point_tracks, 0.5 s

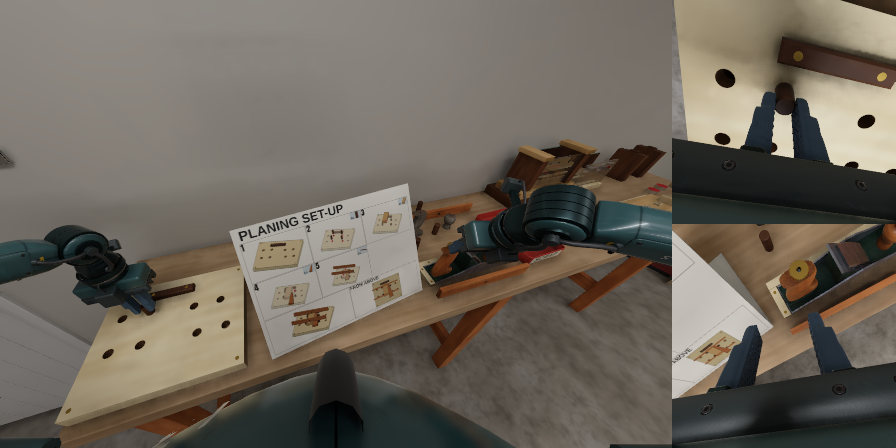R 283 53 485, 0 31 95, 100 0 0, 45. L -454 195 528, -1 76 65, 95 -19 23, 17. Base. Head 0 41. Camera 556, 0 -75 -66
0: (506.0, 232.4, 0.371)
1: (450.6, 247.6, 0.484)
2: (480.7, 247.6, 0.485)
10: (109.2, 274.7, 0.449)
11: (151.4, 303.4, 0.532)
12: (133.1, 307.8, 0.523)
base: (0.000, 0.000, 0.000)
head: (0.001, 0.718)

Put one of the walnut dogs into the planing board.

10: (112.9, 278.1, 0.457)
11: (149.9, 306.8, 0.538)
12: (140.2, 309.2, 0.533)
